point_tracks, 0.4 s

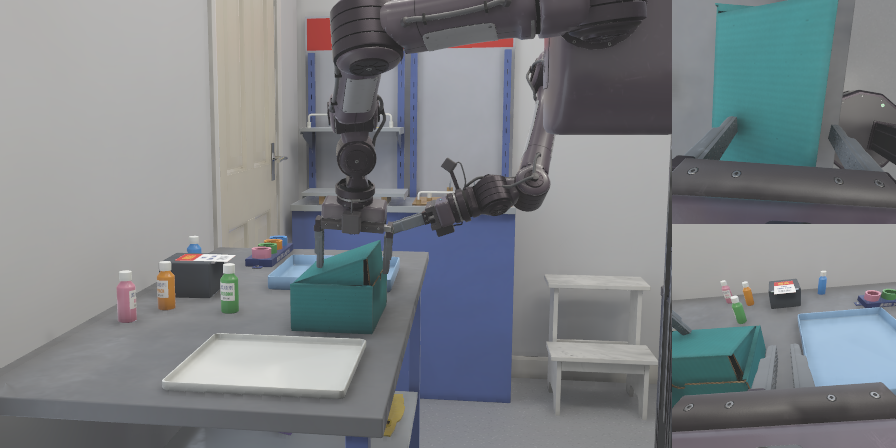R 121 7 1649, -93 31 19, 15 -14 98, 15. L 31 71 1464, -2 92 40, 99 8 -15, 110. Base. Camera 388, -1 -99 -14
0: (450.4, 208.0, 1.627)
1: (393.6, 227.6, 1.632)
2: (394.9, 225.0, 1.666)
10: (353.8, 200.9, 1.416)
11: (387.5, 265.4, 1.454)
12: (317.0, 258.9, 1.474)
base: (0.000, 0.000, 0.000)

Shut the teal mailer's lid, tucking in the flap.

0: (450.5, 208.1, 1.627)
1: (393.7, 227.7, 1.632)
2: (395.0, 225.1, 1.666)
10: (353.1, 207.3, 1.418)
11: (390.2, 270.0, 1.454)
12: (319.8, 267.0, 1.475)
